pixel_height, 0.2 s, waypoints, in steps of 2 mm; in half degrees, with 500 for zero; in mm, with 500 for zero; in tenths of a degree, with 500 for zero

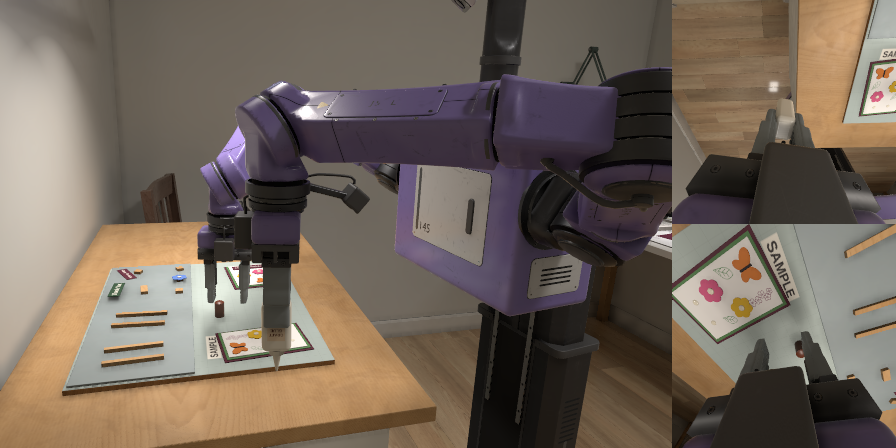R -182 359 858, -1 100 1, -100 -1 -6, 46. L -59 245 543, 0 100 0, -6 0 100, 23. Base. Camera 1268, 1 25 97, 100 -4 0

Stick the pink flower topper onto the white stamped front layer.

R251304454499480499500 L276309512500500500477 B500500500
